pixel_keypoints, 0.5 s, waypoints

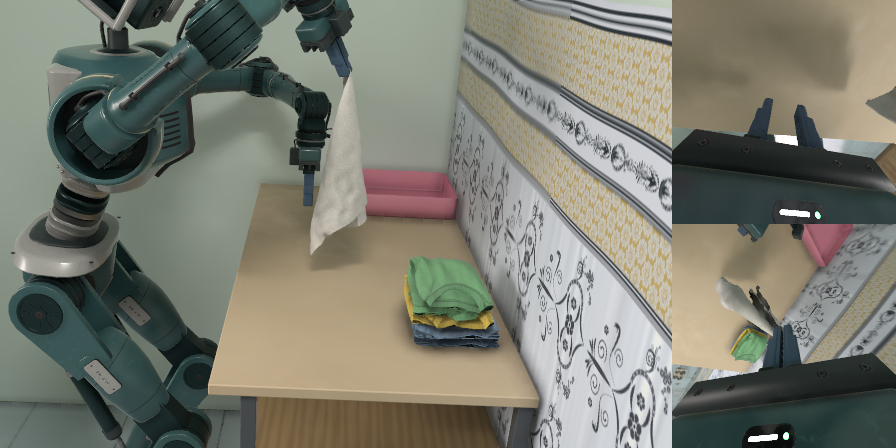R 15 -290 1338, 36 70 62, 49 -70 51, 2. L -62 -57 1613, -5 97 24, 2 24 -97, 32. Base. Camera 646, 6 -93 -37

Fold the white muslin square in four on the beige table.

R483183500505271501509263499 L474382500 B500500500
